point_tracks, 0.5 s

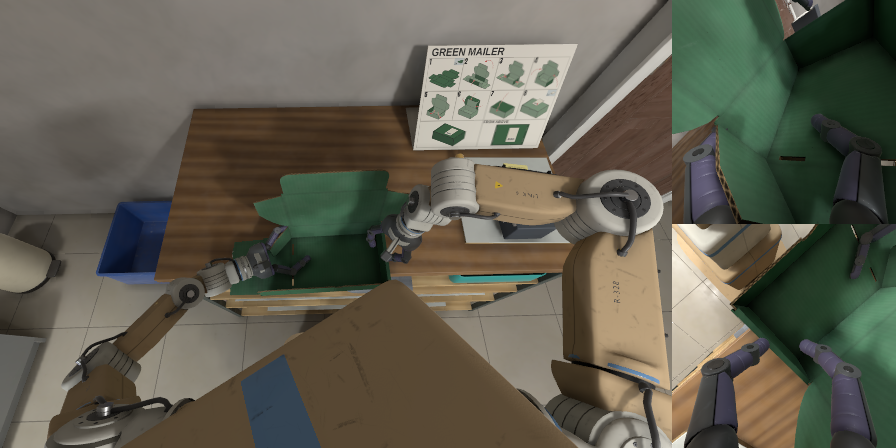R 114 64 739, -23 42 88, -76 -64 10, 35, tips 0 -25 146, 0 27 148. L -97 59 831, 86 -33 40, 32 94 8, 78, tips 0 40 146, 0 -55 145. Base. Camera 810, 0 -42 -91
0: (402.0, 229.8, 0.634)
1: (389.9, 256.4, 0.737)
2: (372.4, 241.9, 0.742)
3: (0.000, -0.025, 0.146)
4: (0.000, 0.027, 0.148)
10: (258.5, 260.8, 0.783)
11: (305.9, 260.9, 0.835)
12: (294.1, 227.7, 0.827)
13: (0.000, 0.040, 0.146)
14: (0.000, -0.055, 0.145)
base: (0.000, 0.000, 0.000)

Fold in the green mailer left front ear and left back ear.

0: (372.1, 230.8, 0.696)
1: (355.5, 253.7, 0.797)
2: (339.5, 241.9, 0.789)
4: (0.000, 0.025, 0.146)
10: (259.1, 263.2, 0.795)
11: (305.4, 263.8, 0.852)
12: (294.0, 229.9, 0.840)
13: (0.000, 0.050, 0.146)
14: (0.000, -0.048, 0.147)
